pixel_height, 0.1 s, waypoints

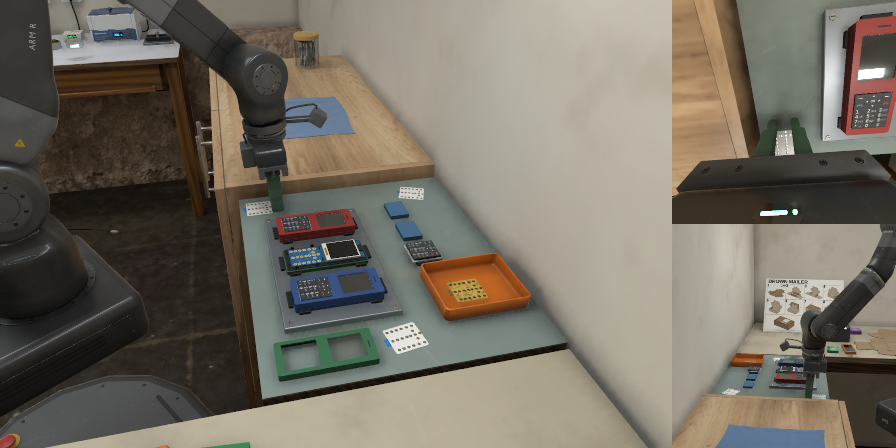R -109 457 769, 5 100 1, 21 0 -98, 20. Camera 469, -1 55 83, 100 1 0

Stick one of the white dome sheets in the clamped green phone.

R271201011500500500500
